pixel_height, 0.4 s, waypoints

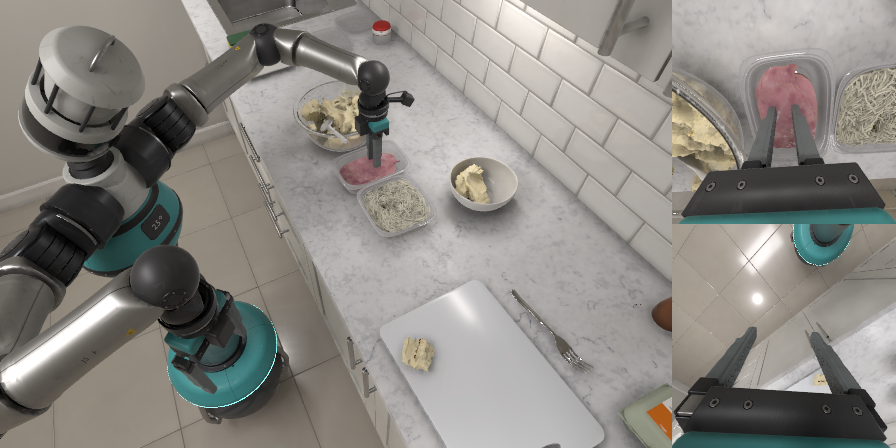R -213 619 245, 0 100 0, 35 0 94, 80. L 36 765 800, 0 100 0, 39 0 -92, 22. Camera 812, -6 79 62, 100 8 0

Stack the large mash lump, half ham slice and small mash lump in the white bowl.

L373165023500500500490
